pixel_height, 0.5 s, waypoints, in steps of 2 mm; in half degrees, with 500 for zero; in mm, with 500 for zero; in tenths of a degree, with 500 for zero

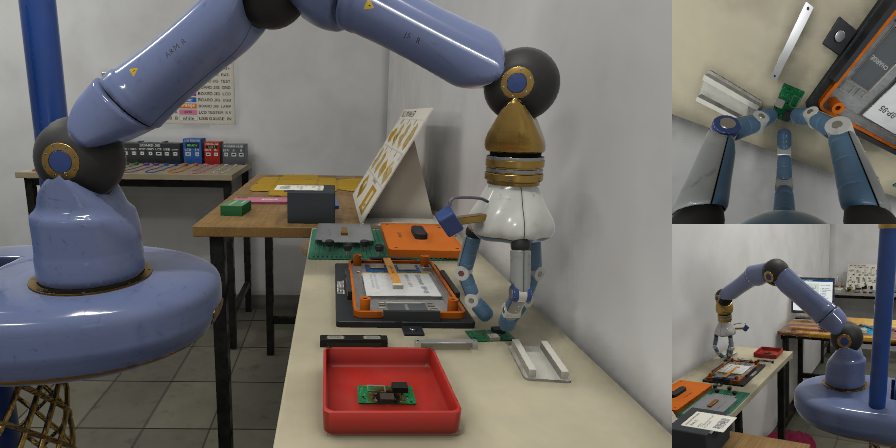R 194 218 528, 1 100 0, 1 0 100, 20, tips 0 -18 147, 15 9 147, -16 9 147. Base. Camera 1047, 0 22 98, 100 -1 0

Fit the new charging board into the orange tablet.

R500309414500493500499t500501499i500500500m500501500 B500500500
